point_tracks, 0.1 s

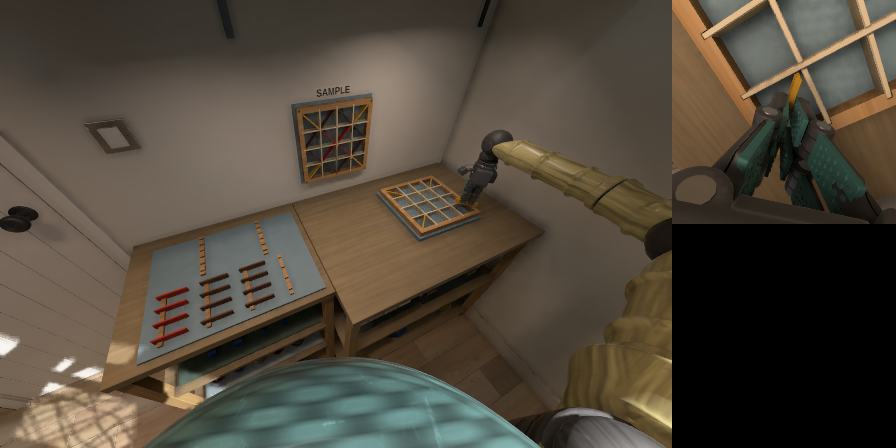R 535 -101 909, -2 73 68, 36 -63 68, 5. Base. Camera 1457, 0 -71 -70
0: (480.6, 171.9, 0.827)
1: (467.1, 199.8, 0.900)
2: (466.8, 196.4, 0.918)
base: (0.000, 0.000, 0.000)

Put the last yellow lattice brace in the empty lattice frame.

0: (479.4, 174.6, 0.838)
1: (466.3, 201.5, 0.914)
2: (466.1, 198.7, 0.927)
